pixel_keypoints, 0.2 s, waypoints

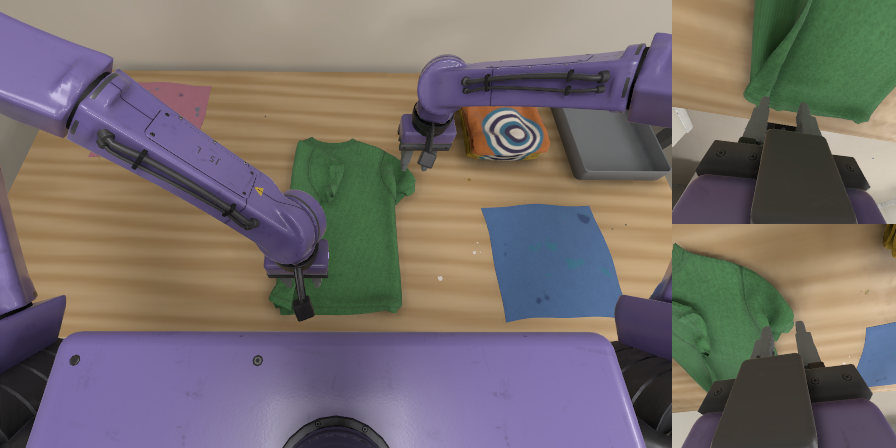R 168 -131 685, 0 41 91, 100 1 -1, 33. L -60 99 585, -1 46 89, 100 0 1, 40. Base. Head 0 66. Camera 654, 0 -41 -91

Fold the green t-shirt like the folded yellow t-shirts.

R591355509564411508588411508 L503532487519571489485571489 B500500500 E500499
